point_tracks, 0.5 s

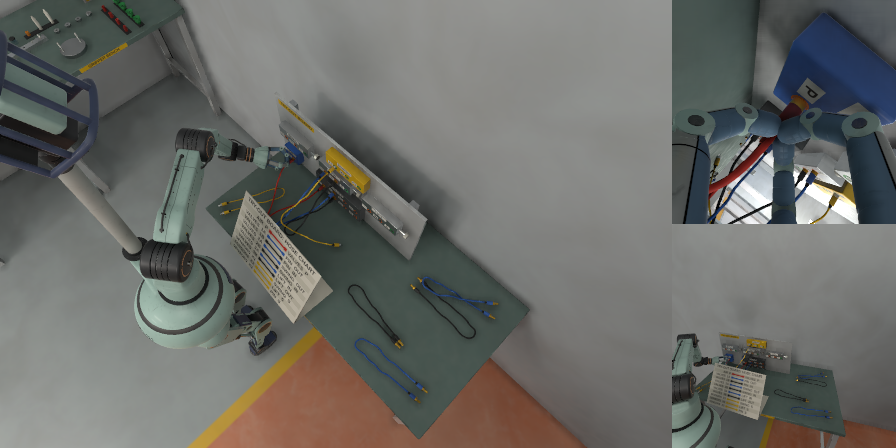R -198 -262 1719, 95 14 29, 32 -48 -82, 1, tips 0 -11 133, 3 2 129, -10 5 134. Base. Camera 2278, -2 -43 -90
0: (259.5, 155.7, 1.684)
1: (287.5, 162.4, 1.728)
2: (288.6, 159.4, 1.710)
3: (0.000, -0.011, 0.133)
4: (0.003, 0.002, 0.129)
5: (-0.010, 0.005, 0.134)
base: (0.000, 0.000, 0.000)

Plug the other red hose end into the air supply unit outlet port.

0: (258.9, 156.0, 1.683)
1: (287.0, 162.4, 1.725)
2: (288.0, 159.6, 1.709)
3: (0.000, -0.001, 0.127)
4: (-0.004, -0.002, 0.125)
5: (0.004, -0.002, 0.124)
base: (0.000, 0.000, -0.001)
